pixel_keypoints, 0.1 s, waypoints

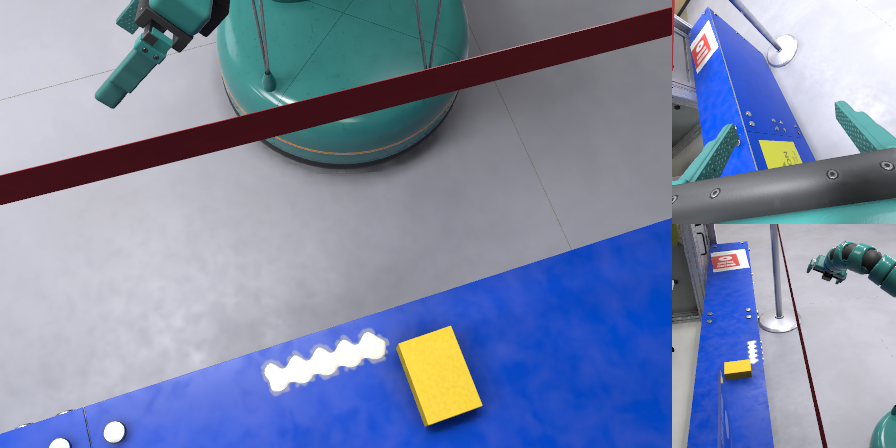R -206 -164 675, -69 50 52, -5 -75 66, 110. Camera 830, 1 -33 -94

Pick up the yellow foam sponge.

hold
